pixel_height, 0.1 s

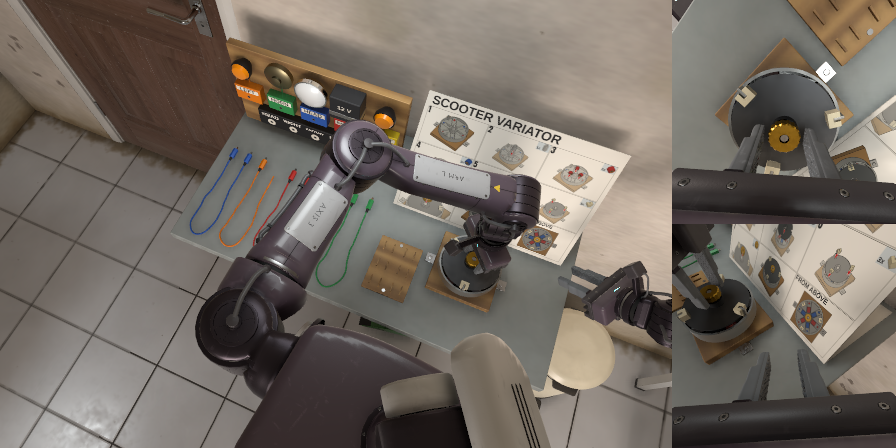R 478 976 315, -43 66 62, 82 0 58, 29. L 290 1002 367, 0 100 0, -28 0 96, 43. Base. Camera 1093, -1 91 41, 100 1 0

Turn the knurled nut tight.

R570276117500500500500 L474258091500446500500 B500500500
